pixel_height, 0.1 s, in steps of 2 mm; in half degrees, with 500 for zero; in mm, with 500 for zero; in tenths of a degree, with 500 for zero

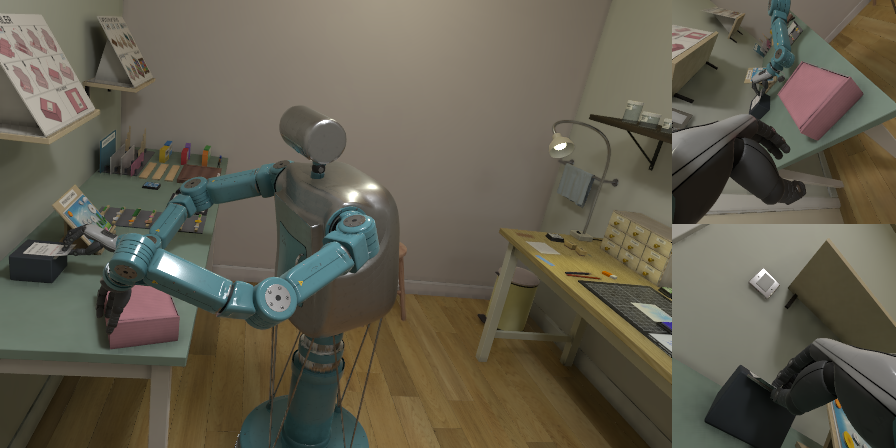R -660 687 1355, -82 57 -9, -57 -82 7, 0, tips 16 40 123, 21 52 125, 4 56 125. L -385 632 952, -19 98 -9, 51 1 -86, 45, tips 15 -17 125, 21 -77 126, 4 -77 125. Base. Camera 1570, 5 34 94, 99 -16 0

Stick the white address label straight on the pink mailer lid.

R068248443500500499500t501512495i499489495m500492497 L107319469500500500499t500500500i500499500m500500500 B500500500
